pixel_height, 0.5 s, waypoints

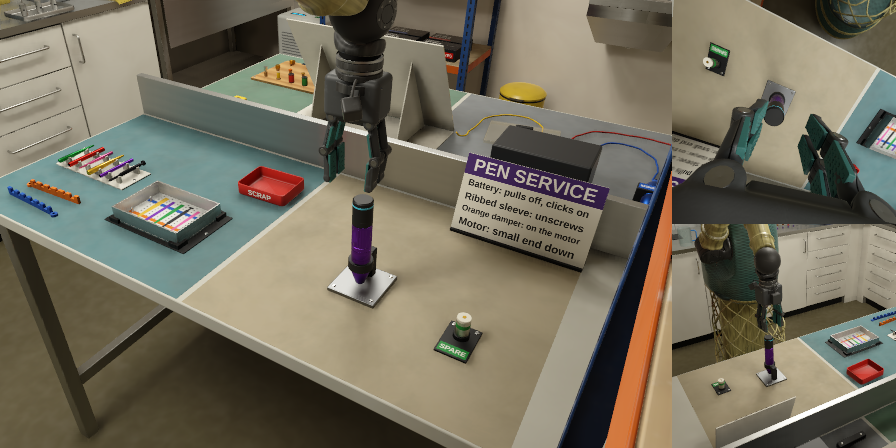R 30 403 734, -2 100 0, -90 -1 43, 52. Base. Camera 632, 0 56 83, 100 -1 0

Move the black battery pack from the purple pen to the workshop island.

R364180210500503499500
